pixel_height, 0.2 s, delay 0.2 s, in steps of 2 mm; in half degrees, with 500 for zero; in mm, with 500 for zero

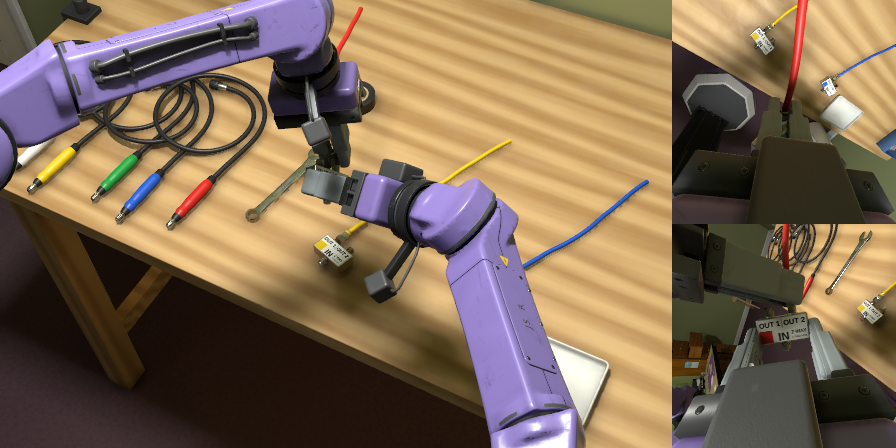R -67 812 681, -68 41 61, 66 71 25, 54. L -65 806 732, 13 99 1, 99 -13 -8, 11. Camera 1865, -6 79 61, 100 8 0

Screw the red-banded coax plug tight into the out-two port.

R333188527500500500490 L330153529498519452497
